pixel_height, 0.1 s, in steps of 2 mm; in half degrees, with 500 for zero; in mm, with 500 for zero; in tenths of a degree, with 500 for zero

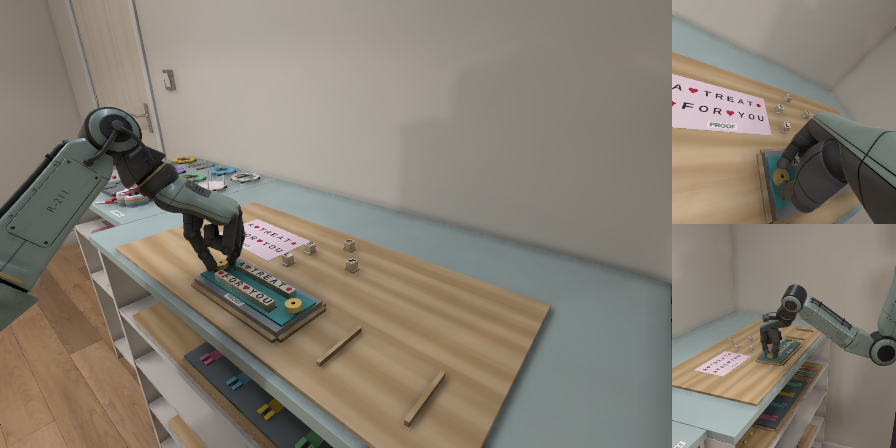R -215 313 570, 0 100 1, 98 -1 18, 4, tips 7 40 146, 24 72 149, 8 54 75, -13 52 67. Base. Camera 1220, 0 40 92, 100 1 0

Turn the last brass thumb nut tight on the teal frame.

R220260452499504500496t530539482i504468485m500500500r500500500 B500500499
